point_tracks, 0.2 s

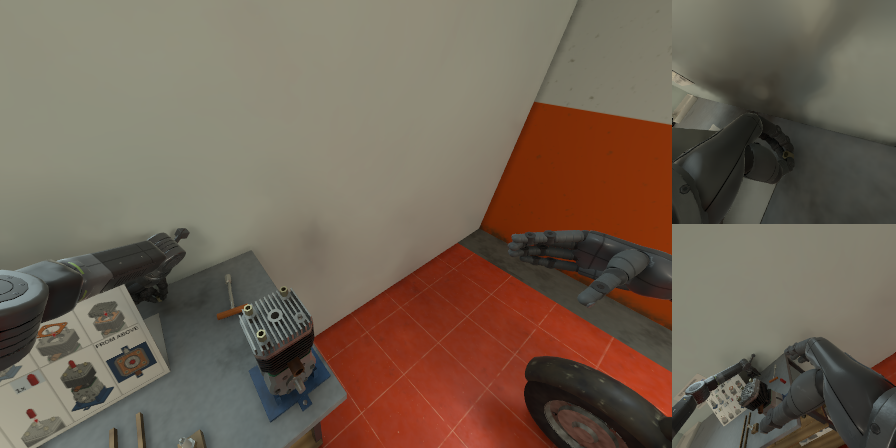R 304 59 362, -97 23 -1, -14 -55 82, 96, tips 15 -12 123, 21 106 124, 4 106 125, -13 107 122, -28 104 102. L -506 208 728, 0 79 61, 100 3 -4, 4, tips 16 -38 124, 24 -58 125, 6 -56 125, -10 -41 61, -21 -40 55. Base. Camera 637, 0 -79 -61
0: (629.8, 245.4, 0.363)
1: (587.4, 296.8, 0.314)
2: (518.8, 240.0, 0.410)
3: (0.015, -0.012, 0.123)
4: (0.021, 0.106, 0.124)
5: (0.004, 0.106, 0.125)
6: (-0.013, 0.107, 0.122)
7: (-0.028, 0.104, 0.102)
10: (138.3, 266.8, 0.655)
11: (162.1, 295.9, 0.727)
12: (153.9, 295.6, 0.728)
13: (0.016, -0.038, 0.124)
14: (0.024, -0.058, 0.125)
15: (0.006, -0.056, 0.125)
16: (-0.010, -0.041, 0.061)
17: (-0.021, -0.040, 0.055)
base: (0.000, 0.000, 0.000)

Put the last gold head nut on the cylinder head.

0: (629.8, 245.5, 0.363)
1: (587.3, 296.9, 0.314)
2: (518.7, 239.9, 0.410)
10: (134.3, 261.3, 0.642)
11: (158.2, 291.5, 0.715)
12: (151.3, 291.2, 0.716)
13: (0.016, -0.048, 0.121)
14: (0.023, -0.053, 0.124)
15: (0.005, -0.051, 0.122)
16: (-0.010, -0.040, 0.059)
17: (-0.021, -0.040, 0.054)
